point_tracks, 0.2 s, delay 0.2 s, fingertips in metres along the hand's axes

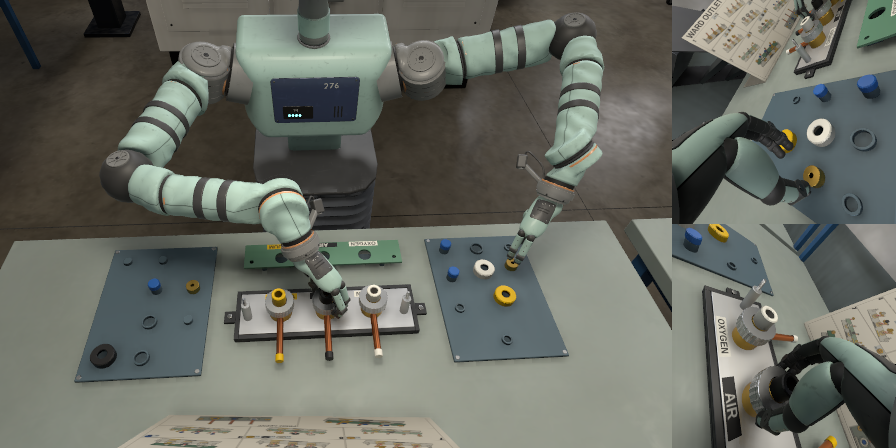R -16 136 832, -3 65 76, 69 56 -46, 45, tips 11 9 104, 21 67 105, 5 67 105. L 359 48 906, -3 66 75, 51 -64 58, 38, tips 13 -14 105, 20 -65 106, 6 -64 105. Base. Camera 771, 2 -66 -75
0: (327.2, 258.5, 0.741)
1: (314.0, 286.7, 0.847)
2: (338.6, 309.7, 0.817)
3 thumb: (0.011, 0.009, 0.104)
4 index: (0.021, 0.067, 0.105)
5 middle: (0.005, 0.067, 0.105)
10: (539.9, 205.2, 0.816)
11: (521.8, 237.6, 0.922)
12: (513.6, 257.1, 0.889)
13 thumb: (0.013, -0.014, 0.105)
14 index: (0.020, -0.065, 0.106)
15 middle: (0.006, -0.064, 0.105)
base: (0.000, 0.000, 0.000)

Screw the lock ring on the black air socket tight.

0: (326.8, 259.0, 0.741)
1: (327.2, 286.7, 0.849)
2: (324.4, 310.9, 0.815)
3 thumb: (0.016, 0.027, 0.101)
4 index: (0.019, 0.059, 0.104)
5 middle: (0.005, 0.060, 0.104)
10: (540.2, 205.3, 0.816)
11: (522.1, 237.7, 0.923)
12: (513.8, 257.2, 0.889)
